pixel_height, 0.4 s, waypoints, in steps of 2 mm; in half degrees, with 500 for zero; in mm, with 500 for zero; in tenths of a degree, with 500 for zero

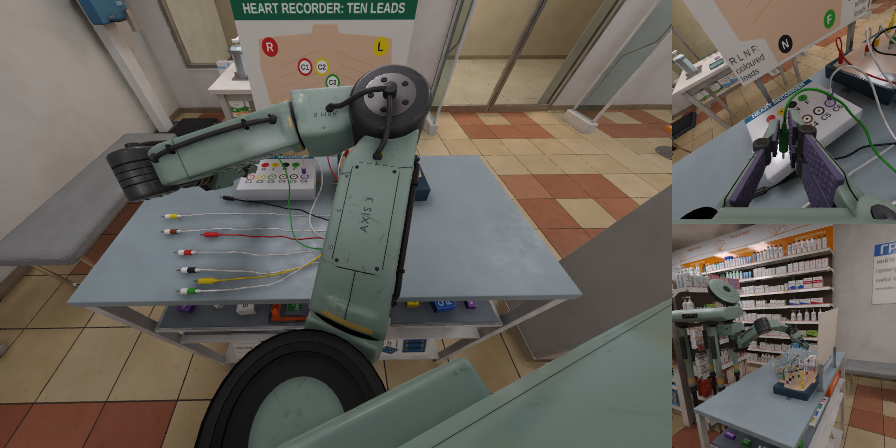R -216 329 478, 29 48 83, 83 30 -46, 10. Base. Camera 1344, 0 76 64, 100 0 0

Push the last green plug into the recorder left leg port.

R277145511529485458490 B500500500
